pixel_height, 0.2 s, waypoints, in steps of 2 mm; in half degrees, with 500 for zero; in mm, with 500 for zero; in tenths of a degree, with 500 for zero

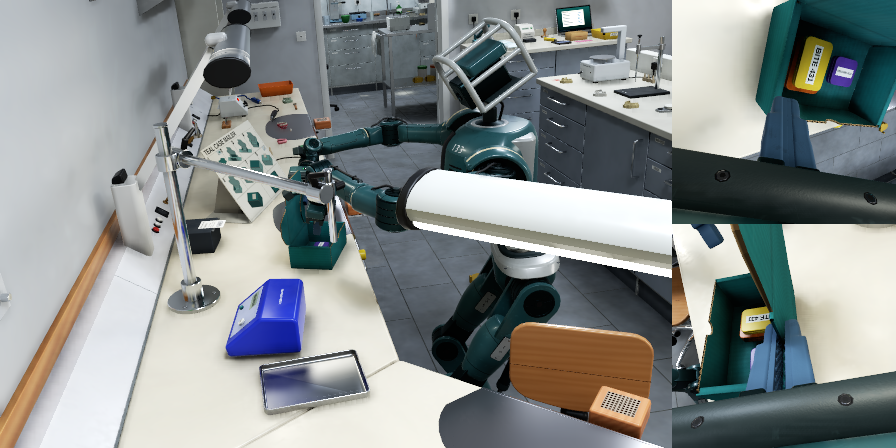R -161 690 1843, -15 53 -83, -98 -1 18, 5. L -112 706 1642, -14 92 37, 22 -33 92, 0. Base. Camera 1715, -3 39 92, 100 8 0

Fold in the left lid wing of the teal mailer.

R302200512500500500495 L288235508530502490501 B500500500
